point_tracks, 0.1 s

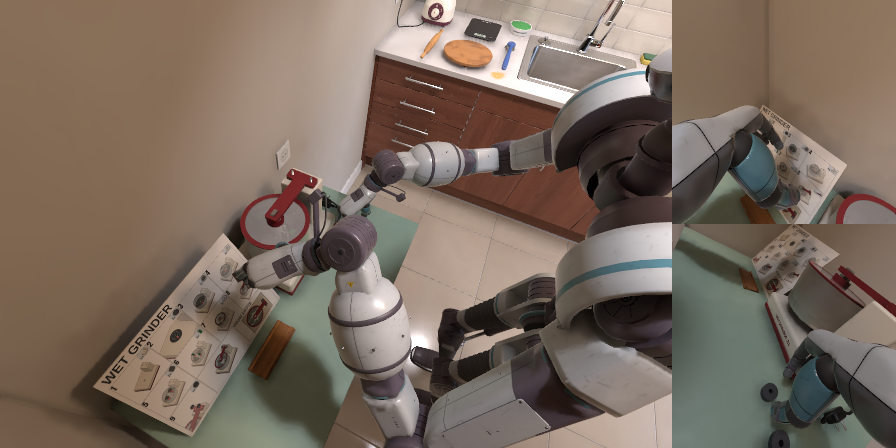R 54 3 1200, -4 58 82, -92 31 -26, 28, tips 21 25 153, 22 91 154, 8 54 93. L -166 89 749, -40 11 91, 80 -45 40, 45, tips 21 -13 153, 21 -103 155, 9 -54 93. Base. Camera 1030, 4 -59 -81
0: (353.3, 202.5, 1.102)
1: (356.5, 221.8, 1.206)
2: (344.2, 226.0, 1.193)
3: (0.021, 0.025, 0.153)
4: (0.022, 0.091, 0.154)
5: (0.008, 0.054, 0.093)
10: (271.4, 263.9, 0.639)
11: (271.9, 256.6, 0.762)
12: (245.6, 271.4, 0.736)
13: (0.021, -0.013, 0.153)
14: (0.021, -0.103, 0.155)
15: (0.009, -0.054, 0.093)
base: (0.000, 0.000, 0.000)

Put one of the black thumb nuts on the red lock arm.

0: (353.4, 203.8, 1.105)
1: (356.5, 223.0, 1.209)
2: (344.3, 227.1, 1.197)
4: (0.021, 0.092, 0.154)
10: (271.6, 263.8, 0.639)
11: (272.0, 256.4, 0.762)
12: (245.7, 271.3, 0.736)
13: (0.022, -0.013, 0.153)
14: (0.022, -0.102, 0.155)
